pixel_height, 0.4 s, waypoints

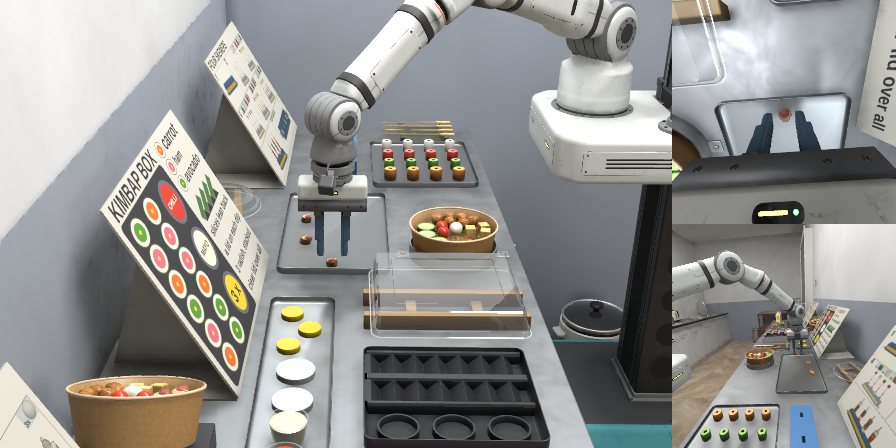R -8 623 1331, -1 100 0, -100 -1 1, 28. Base. Camera 664, 0 40 92, 100 0 0

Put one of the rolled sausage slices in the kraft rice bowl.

R331258019500499500487 B500500500
